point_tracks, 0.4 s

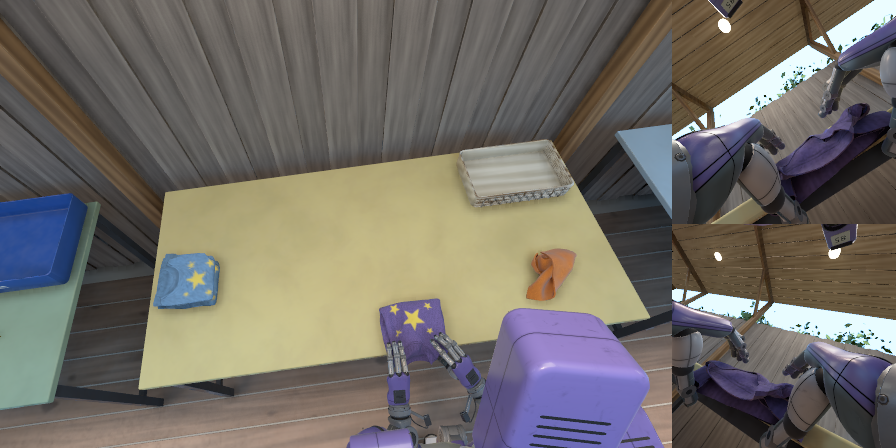R 306 381 1089, -59 -47 66, -25 -67 -70, 86, tips 15 -3 124, 21 96 127, 4 99 125, -12 98 121. L 189 399 1096, -4 -67 74, 8 73 67, 88, tips 15 4 125, 21 -99 126, 4 -99 125, -13 -99 122. Base. Camera 1943, -6 -49 -87
0: (468.3, 377.4, 1.011)
1: (436.3, 354.9, 1.127)
2: (434.5, 340.3, 1.052)
3: (0.015, -0.003, 0.124)
4: (0.021, 0.096, 0.127)
5: (0.004, 0.099, 0.125)
6: (-0.012, 0.098, 0.121)
10: (403.6, 393.1, 1.008)
11: (395.8, 361.3, 1.133)
12: (397.2, 344.1, 1.060)
13: (0.015, 0.004, 0.125)
14: (0.021, -0.099, 0.126)
15: (0.004, -0.099, 0.125)
16: (-0.013, -0.099, 0.122)
base: (0.000, 0.000, 0.000)

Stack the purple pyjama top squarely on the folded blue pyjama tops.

0: (468.7, 376.7, 1.009)
1: (436.5, 353.4, 1.120)
2: (434.9, 340.4, 1.054)
3: (0.015, 0.005, 0.124)
4: (0.022, 0.100, 0.125)
5: (0.004, 0.092, 0.125)
6: (-0.012, 0.090, 0.121)
10: (403.5, 392.5, 1.005)
11: (395.8, 359.8, 1.126)
12: (397.0, 344.5, 1.061)
13: (0.015, -0.002, 0.124)
14: (0.021, -0.093, 0.126)
15: (0.004, -0.091, 0.125)
16: (-0.013, -0.092, 0.122)
